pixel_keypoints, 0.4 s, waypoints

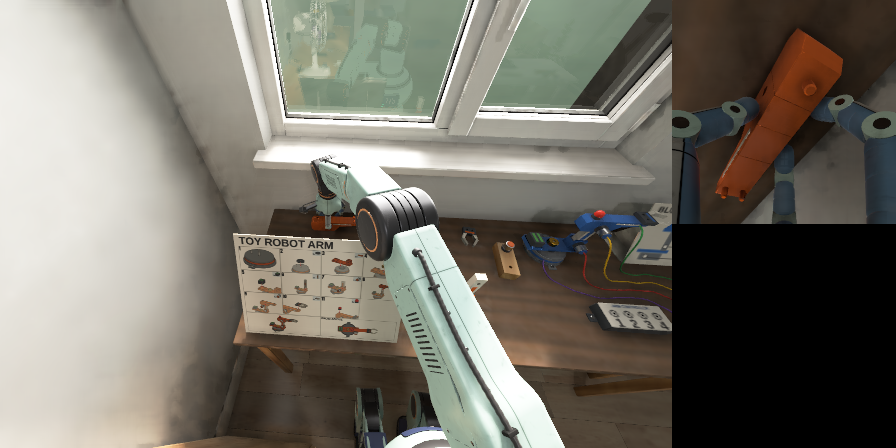R -24 -20 887, 1 52 85, 4 -85 52, 46, tips 0 -31 146, 27 16 147, -26 16 146. Base. Camera 724, 0 -63 -78

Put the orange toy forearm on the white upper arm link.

R491461501492496511493486491t500516494i479487491m521488491 B500500500
